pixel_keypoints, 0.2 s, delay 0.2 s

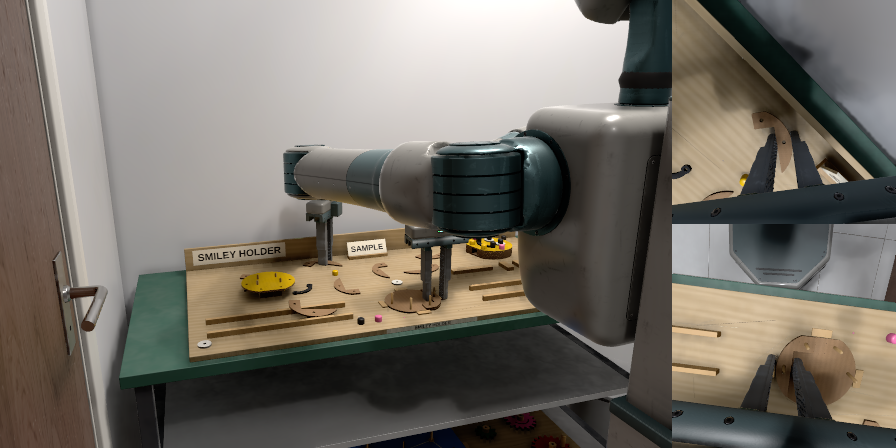R 219 154 1215, 3 96 28, -97 10 -23, 28. L -28 92 1458, 1 96 27, 37 -26 89, 22. Base. Camera 1334, -1 -96 -28

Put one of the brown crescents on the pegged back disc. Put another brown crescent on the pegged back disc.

R600501498608577497588581498 L492463474494528473492533476 B500500500
